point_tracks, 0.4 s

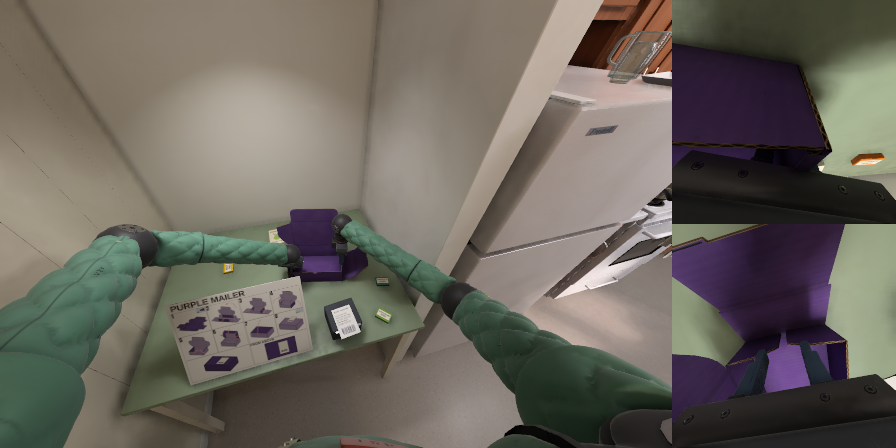R 24 156 1071, -1 74 67, 2 67 -74, 45. L -220 210 1110, -15 40 90, -99 -12 -11, 20. Base. Head -5 41. Camera 915, 0 -75 -66
0: (340.7, 238.2, 0.991)
1: (339.9, 250.5, 1.096)
2: (340.3, 261.1, 1.047)
10: (289.6, 259.4, 1.001)
11: (286.4, 265.1, 1.107)
12: (294.5, 265.9, 1.112)
base: (0.000, 0.000, 0.000)
head: (-0.079, 0.720)

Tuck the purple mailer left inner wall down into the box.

0: (340.5, 238.6, 0.985)
1: (340.0, 249.7, 1.095)
2: (339.9, 262.8, 1.036)
10: (286.4, 259.1, 0.999)
11: (288.1, 265.0, 1.110)
12: (293.8, 264.9, 1.110)
